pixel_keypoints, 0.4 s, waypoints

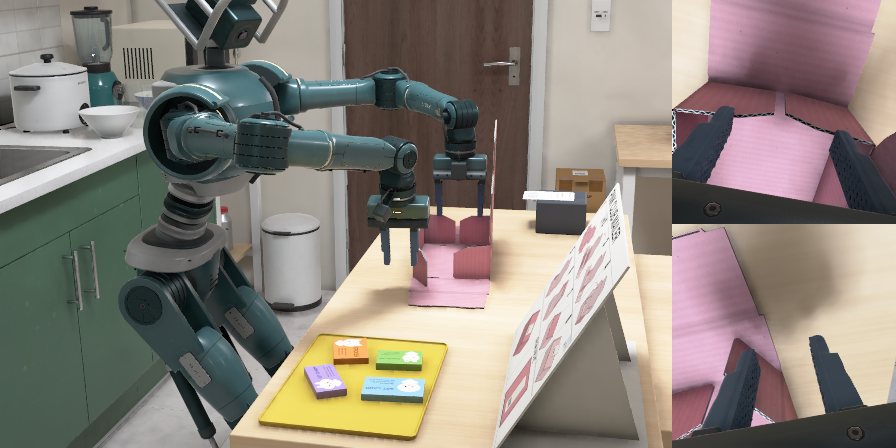R 122 64 1774, 7 90 43, -98 -2 19, 40. L 268 -29 2028, 3 96 26, 98 3 -21, 76. Base. Camera 609, -2 -96 -27

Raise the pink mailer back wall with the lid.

R565464502583550502552549502 L623407503645490503598487503 B501499500
